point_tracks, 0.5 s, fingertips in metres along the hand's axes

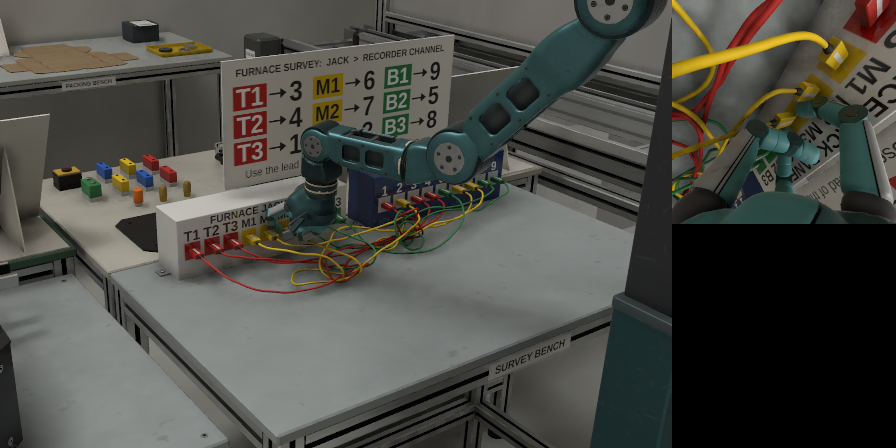R -90 17 1706, -42 44 80, -40 -88 27, 36, tips 0 29 107, 21 12 146, -22 13 147. Base. Camera 730, 3 -92 -39
0: (313.5, 203.7, 1.611)
1: (294.6, 244.2, 1.699)
2: (283.5, 219.1, 1.714)
3 thumb: (0.000, 0.029, 0.107)
4 index: (0.021, 0.012, 0.146)
5 middle: (-0.022, 0.013, 0.147)
base: (0.000, 0.000, 0.000)

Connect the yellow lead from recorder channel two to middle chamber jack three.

0: (314.0, 203.6, 1.609)
1: (295.0, 244.1, 1.697)
2: (284.0, 219.1, 1.712)
3 thumb: (0.000, 0.029, 0.106)
4 index: (0.022, 0.013, 0.153)
5 middle: (-0.021, 0.012, 0.153)
